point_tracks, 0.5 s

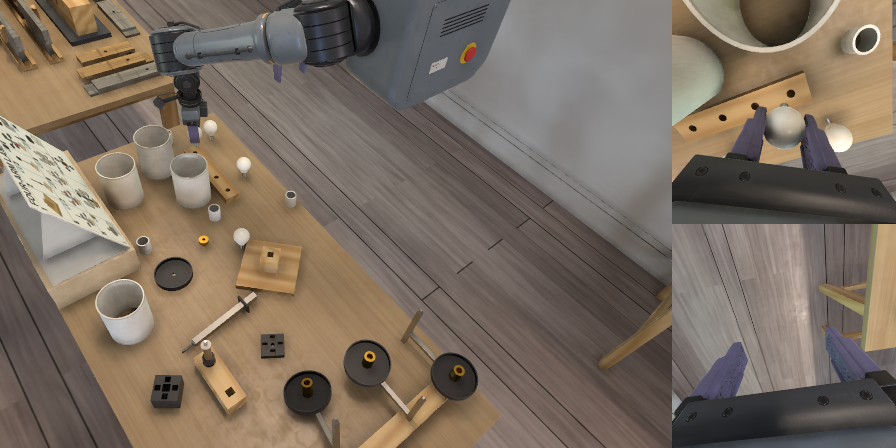R -154 -510 1607, -12 62 77, -76 44 -47, 94. L -441 -282 1491, -12 62 77, -15 -78 61, 42. Base. Camera 1145, 12 -62 -77
0: (291.2, 39.2, 1.515)
1: (302.7, 67.0, 1.635)
2: (275.4, 76.9, 1.580)
10: (189.5, 101.5, 1.399)
11: (194.4, 126.4, 1.510)
12: (193.8, 139.6, 1.473)
base: (0.000, 0.000, 0.000)

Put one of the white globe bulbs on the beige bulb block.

0: (291.2, 39.4, 1.514)
1: (302.8, 67.3, 1.634)
2: (275.5, 77.1, 1.580)
10: (187.9, 104.8, 1.417)
11: (192.4, 130.1, 1.525)
12: (192.2, 141.1, 1.494)
